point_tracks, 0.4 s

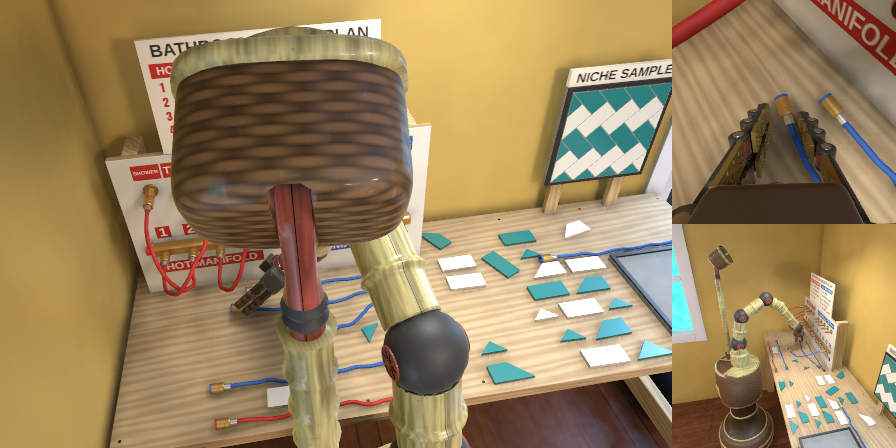R -220 193 1380, -59 53 61, 35 -51 78, 36. Base. Camera 1057, -3 -78 -62
0: (273.0, 277.1, 1.307)
1: (243.0, 306.1, 1.358)
2: (253.6, 292.4, 1.402)
base: (0.000, 0.000, 0.000)

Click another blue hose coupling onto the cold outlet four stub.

0: (259.8, 262.2, 1.308)
1: (240.0, 300.3, 1.357)
2: (251.3, 286.4, 1.404)
